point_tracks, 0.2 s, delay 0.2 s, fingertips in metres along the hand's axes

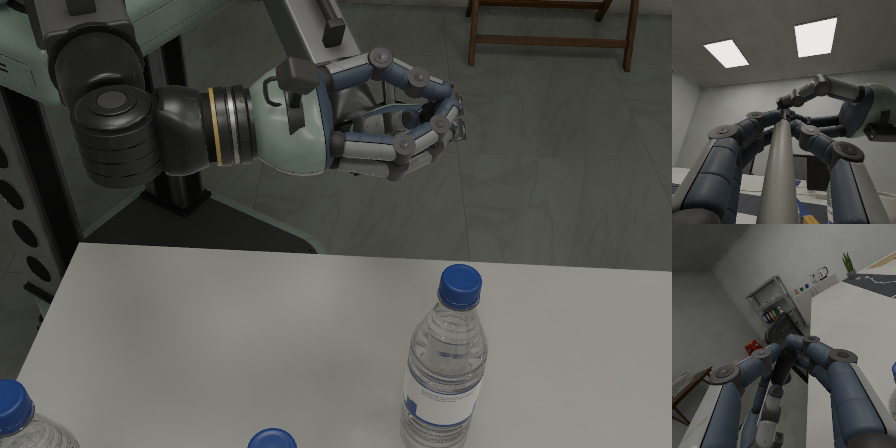R 79 -95 577, 98 -12 16, 17 94 -31, 7, tips 0 -11 146, 12 10 146, -12 17 147. L 76 -92 630, 16 1 -99, -98 12 -16, 8, tips 0 14 145, 12 -11 146, -12 -12 147. Camera 624, 1 -74 -68
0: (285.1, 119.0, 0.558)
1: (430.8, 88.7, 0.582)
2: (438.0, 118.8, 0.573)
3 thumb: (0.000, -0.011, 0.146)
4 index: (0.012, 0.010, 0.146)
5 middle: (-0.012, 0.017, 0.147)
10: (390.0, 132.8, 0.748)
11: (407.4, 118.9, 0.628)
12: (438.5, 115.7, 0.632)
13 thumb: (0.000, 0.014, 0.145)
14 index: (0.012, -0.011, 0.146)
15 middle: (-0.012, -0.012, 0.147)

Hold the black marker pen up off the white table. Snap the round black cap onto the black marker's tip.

0: (284.0, 118.8, 0.570)
1: (427.8, 93.0, 0.592)
2: (433.0, 114.8, 0.586)
3 thumb: (0.000, -0.006, 0.145)
5 middle: (-0.012, 0.008, 0.144)
10: (390.0, 132.7, 0.748)
11: (411.9, 118.4, 0.628)
12: (434.0, 116.1, 0.632)
13 thumb: (0.000, 0.005, 0.142)
14 index: (0.012, -0.007, 0.145)
15 middle: (-0.012, -0.003, 0.143)
